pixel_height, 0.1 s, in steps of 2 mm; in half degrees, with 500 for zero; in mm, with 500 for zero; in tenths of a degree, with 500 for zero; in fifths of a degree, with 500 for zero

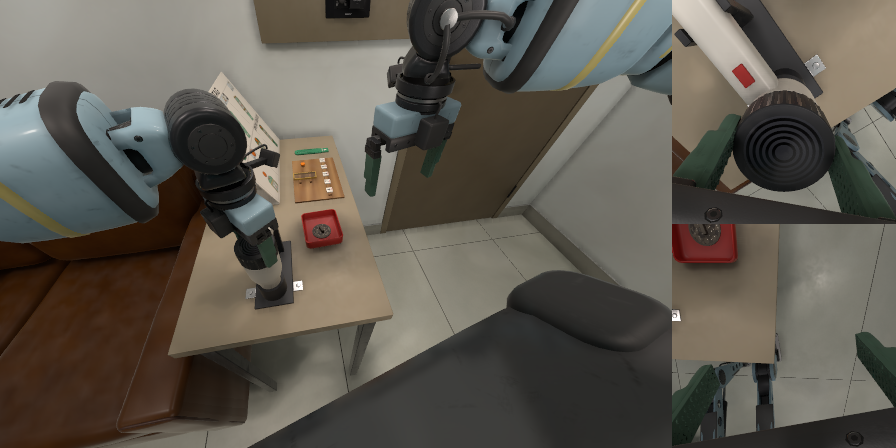R 112 233 321, 0 100 0, 90 0 44, 110. L -141 320 236, 0 100 0, 77 0 -64, 68. Base. Head -23 48. Camera 1261, 0 74 67, 100 0 0

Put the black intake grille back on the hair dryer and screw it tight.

R399177514500500500500 L255247470500550500491 B500500500
